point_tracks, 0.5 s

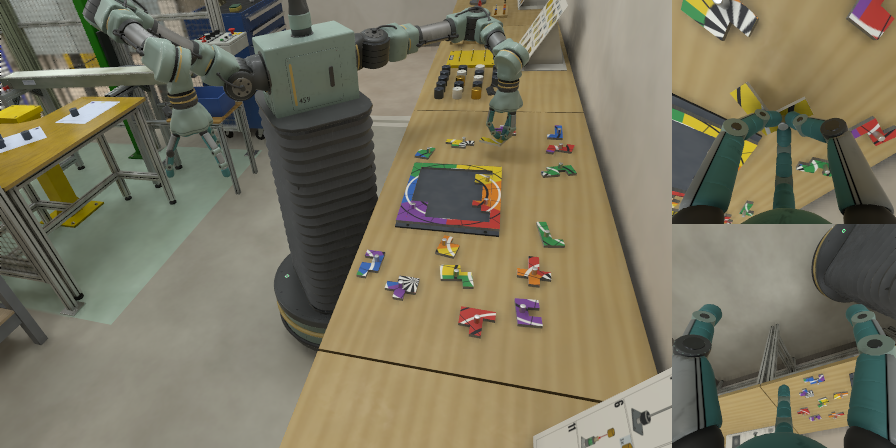R -317 -147 1091, 11 79 60, 93 -29 21, 142, tips 0 -82 147, 71 41 147, -71 41 147. L 529 -284 1436, 11 80 59, 69 -49 54, 7, tips 0 10 146, 10 -6 146, -11 -6 146. Base. Camera 1578, -11 -80 -60
0: (188.3, 115.6, 1.019)
1: (169.6, 171.1, 1.074)
2: (236.4, 153.5, 1.108)
3: (0.000, -0.082, 0.147)
4: (0.071, 0.041, 0.147)
5: (-0.071, 0.041, 0.147)
10: (505.7, 97.4, 1.365)
11: (503.4, 132.1, 1.443)
12: (499.3, 135.4, 1.429)
13: (0.000, 0.010, 0.146)
14: (0.010, -0.006, 0.146)
15: (-0.011, -0.006, 0.146)
base: (0.000, 0.000, 0.000)

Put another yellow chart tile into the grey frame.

0: (188.3, 115.5, 1.019)
1: (169.6, 171.0, 1.074)
2: (236.4, 153.4, 1.108)
10: (494.2, 104.5, 1.324)
11: (493.7, 141.5, 1.393)
12: (486.9, 141.5, 1.398)
13: (0.000, 0.000, 0.141)
14: (-0.003, 0.002, 0.139)
15: (0.002, 0.002, 0.138)
base: (0.000, 0.000, -0.001)
